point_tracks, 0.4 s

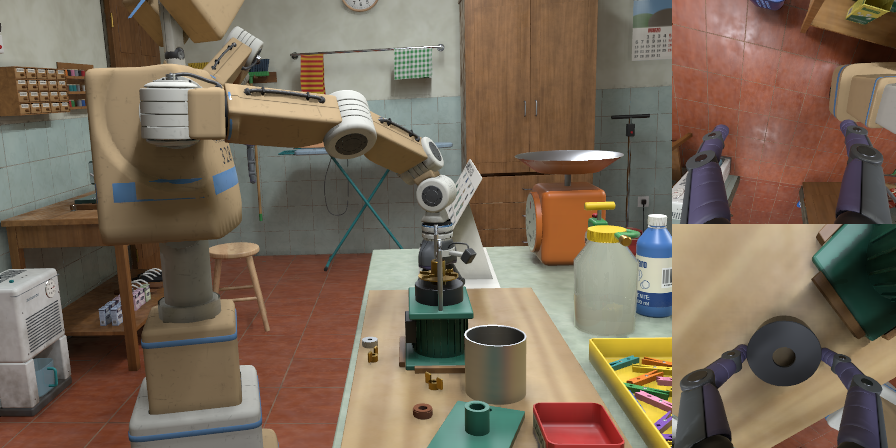R 203 172 1332, 5 98 19, -78 15 -61, 80, tips 0 -48 146, 0 48 146. L -258 -147 2072, 5 98 19, 15 18 -97, 126, tips 0 75 146, 0 -74 147. Base. Camera 470, -5 -98 -19
0: (436.7, 251.1, 1.309)
1: (454.7, 304.4, 1.362)
2: (420.1, 316.3, 1.301)
3: (0.000, -0.048, 0.146)
4: (0.000, 0.048, 0.146)
10: (248.1, 135.9, 2.049)
11: (251.8, 177.9, 2.001)
12: (250.2, 172.6, 2.143)
13: (0.000, 0.075, 0.146)
14: (0.000, -0.074, 0.147)
base: (0.000, 0.000, 0.000)

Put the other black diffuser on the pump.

0: (436.4, 250.9, 1.309)
1: (451.5, 305.2, 1.357)
2: (423.1, 315.0, 1.307)
3: (0.000, -0.035, 0.145)
4: (0.000, 0.028, 0.146)
10: (248.1, 135.9, 2.050)
11: (251.8, 177.9, 2.001)
12: (250.2, 172.6, 2.143)
